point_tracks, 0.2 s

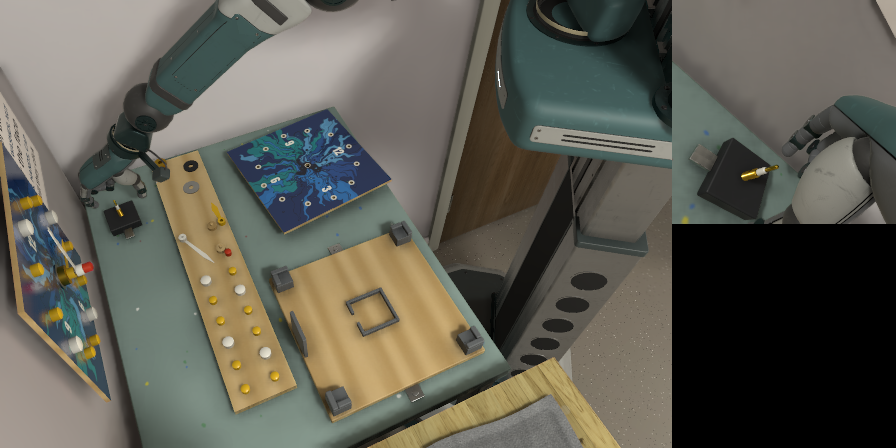R -403 -48 1020, -4 45 89, -96 23 -16, 47, tips 15 4 124, 16 89 125, 6 44 74. Base. Camera 840, -1 -60 -80
0: (93.5, 161.0, 0.913)
1: (134.8, 192.8, 1.025)
2: (97.6, 200.9, 1.015)
3: (0.015, 0.004, 0.124)
4: (0.016, 0.089, 0.125)
5: (0.006, 0.044, 0.074)
base: (0.000, 0.000, 0.000)

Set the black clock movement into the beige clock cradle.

0: (91.7, 165.9, 0.917)
1: (132.7, 196.6, 1.030)
2: (95.5, 205.0, 1.018)
